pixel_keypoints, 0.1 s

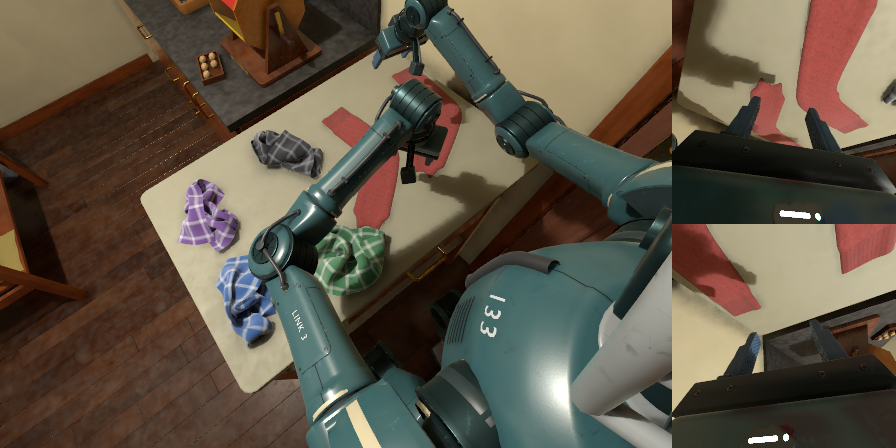R 137 -420 792, -15 -6 99, -90 41 -11, 70. L 161 -148 669, 21 13 97, -91 -33 24, 64. Base. Camera 1505, -9 -43 -90

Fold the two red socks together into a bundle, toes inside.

R576213526573243521545259524 L581357531562385524595401526 B500500500
